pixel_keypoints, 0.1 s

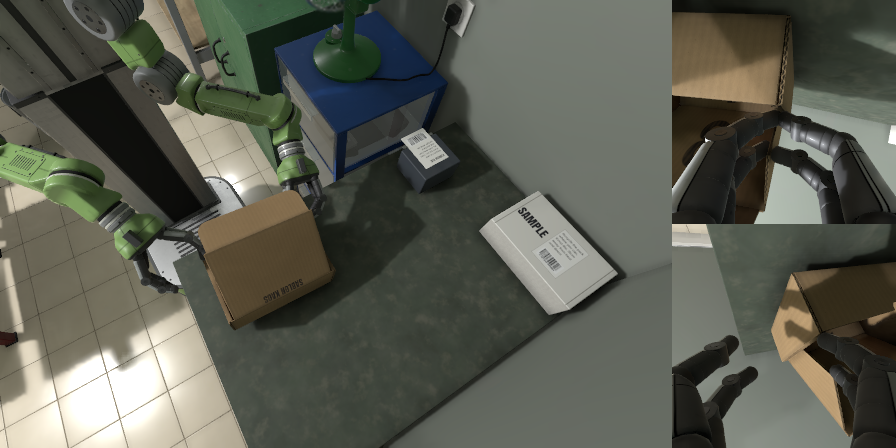R -313 100 693, 63 68 37, 70 -70 10, 76, tips 19 -51 146, 18 41 147, -18 57 147, -18 -36 147. L -59 -11 772, 27 96 1, 89 -26 37, 0, tips 18 0 143, 18 -9 146, -18 -19 148, -18 -5 138. Base. Camera 799, 2 -42 -91

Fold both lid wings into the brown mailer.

R283516402322596430351552446t500515501i500494499m500475499r500501500 L462418503480489504472492504t500473479i500545463m500517494r500494495 B500500500
